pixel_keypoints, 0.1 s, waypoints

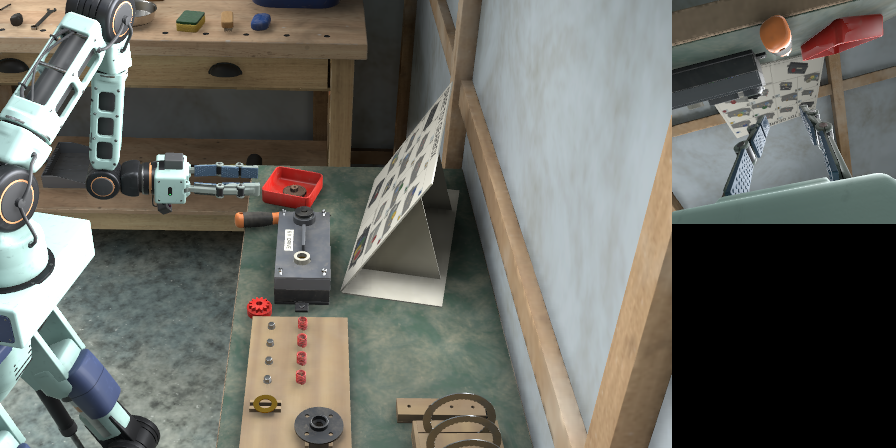R -175 -87 1782, 99 1 15, -12 -55 83, 56. Base. Camera 1051, 3 -83 -56

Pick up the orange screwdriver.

R349448517409462519406434518 B500500500
